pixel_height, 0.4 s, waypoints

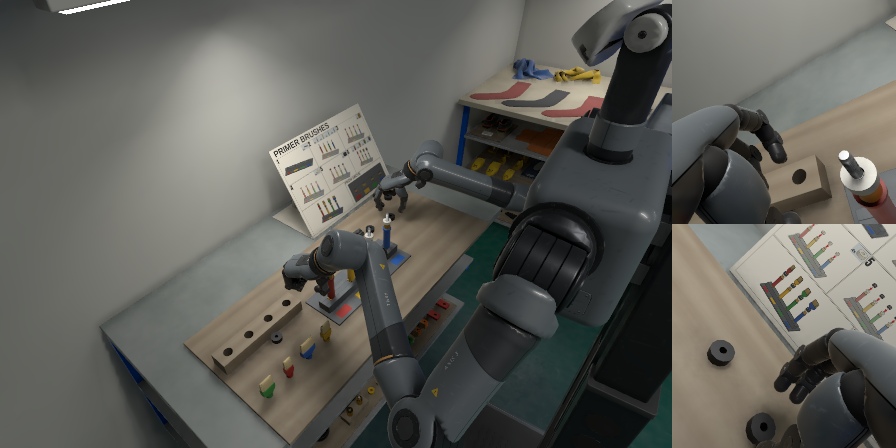R 128 817 1091, 0 100 1, -93 0 36, 46, tips 17 15 123, 26 78 125, 6 78 125, -13 40 67. L -113 750 699, -4 100 8, 90 7 -44, 27, tips 17 -16 108, 27 -76 109, 6 -44 75, -13 -40 67. Camera 875, -4 63 78, 100 6 0

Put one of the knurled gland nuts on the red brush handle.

R390206058500500500501t500500500i500500500m500500500r500500501 L297299101506450499500t500500500i500500500m500500500r500500500
